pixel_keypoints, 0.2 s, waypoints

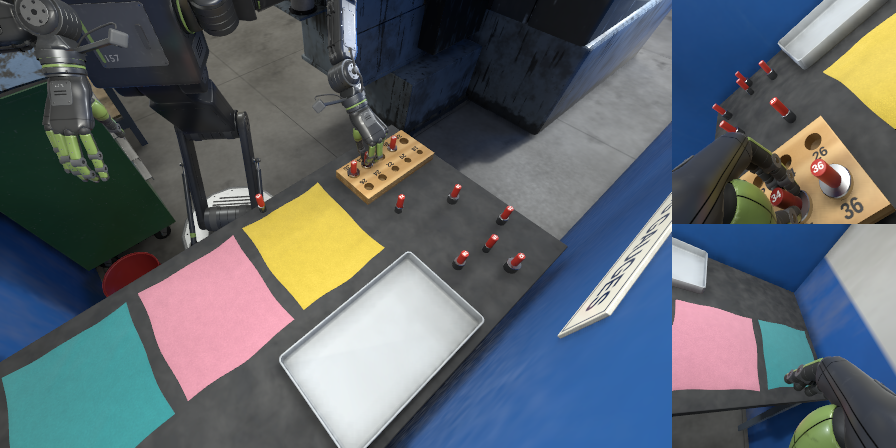R -439 -138 621, 1 56 83, 7 83 -56, 96, tips 15 -12 123, 21 106 124, 4 106 125, -13 107 122, -28 104 102. L 88 -187 908, 6 58 81, -64 -60 48, 8, tips 15 -33 124, 24 -55 125, 7 -57 126, -10 -43 56, -22 -41 51. Base. Camera 705, -1 -56 -83

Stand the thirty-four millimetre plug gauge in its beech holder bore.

R231311500 L531348500527398498532403503t500501500i500499500m500499500r500501500l500500500
